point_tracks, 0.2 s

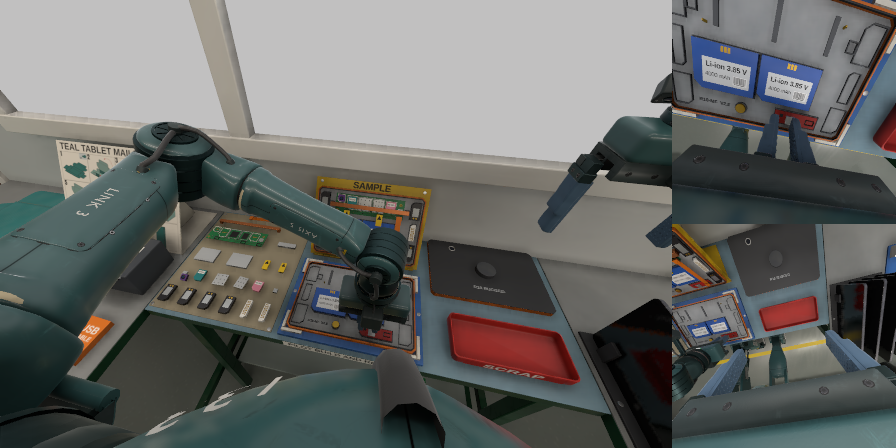R 324 4 298, 0 73 69, 98 14 -15, 110. L 63 194 479, 0 72 69, 98 14 -14, 16. Base. Head 12 43. Camera 1267, 0 -73 -69
0: (706.8, 128.1, 0.216)
1: (544.2, 219.0, 0.308)
2: (667.5, 234.7, 0.289)
10: (374.4, 289.9, 0.397)
11: (376.7, 325.1, 0.477)
12: (358.1, 321.4, 0.482)
base: (0.000, 0.000, 0.000)
head: (0.209, 0.758)

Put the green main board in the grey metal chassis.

0: (706.1, 128.0, 0.216)
1: (543.9, 218.9, 0.308)
2: (667.2, 234.6, 0.289)
10: (351.4, 270.9, 0.409)
11: (365.5, 309.9, 0.487)
12: (331.6, 303.5, 0.496)
